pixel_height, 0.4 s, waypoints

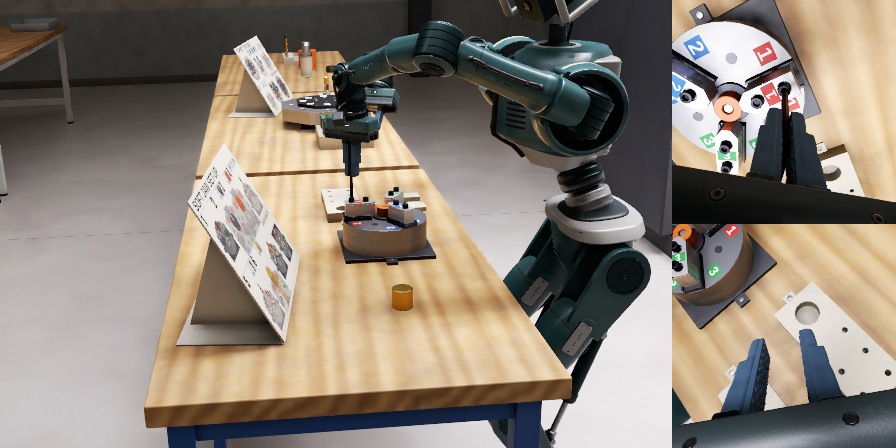R 65 494 2155, -26 77 -58, -91 1 42, 26. L 23 511 1874, -1 100 0, -84 -1 54, 6. Base. Camera 692, -1 32 95, 100 2 0

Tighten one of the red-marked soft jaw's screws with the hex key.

R366133199 L352169182499608500494 B500500500
